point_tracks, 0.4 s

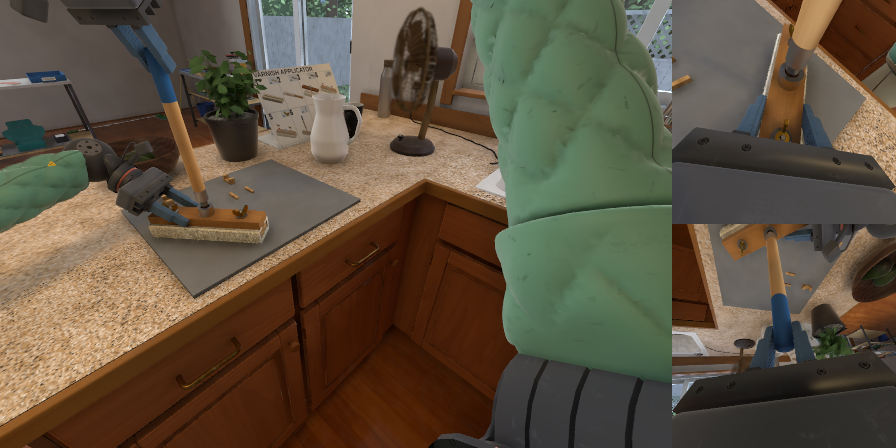R -287 -260 458, 11 39 91, -98 -13 18, 23. L -331 -23 637, 81 51 28, -8 57 -82, 48. Base. Camera 408, 1 -82 -57
0: (90.2, -27.0, 0.348)
1: (168.8, 62.6, 0.454)
2: (145.5, 61.6, 0.462)
10: (133.7, 183.2, 0.604)
11: (179.6, 221.3, 0.610)
12: (194.9, 204.9, 0.665)
base: (0.000, 0.000, 0.000)

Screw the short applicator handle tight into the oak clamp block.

0: (92.5, -23.3, 0.351)
1: (164.1, 64.7, 0.458)
2: (152.9, 64.2, 0.462)
10: (133.8, 183.3, 0.604)
11: (181.0, 220.0, 0.614)
12: (193.9, 206.1, 0.661)
